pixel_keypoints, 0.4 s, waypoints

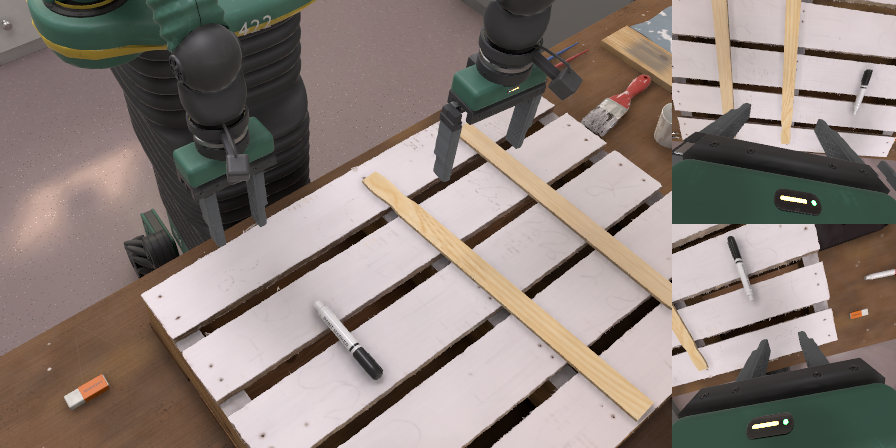R -128 1 938, 2 67 74, -83 43 -36, 50. L 190 -95 946, -3 61 79, -86 39 -33, 110. Camera 1004, 3 -61 -79

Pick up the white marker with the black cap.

R478497545508575533468613532 L661289500
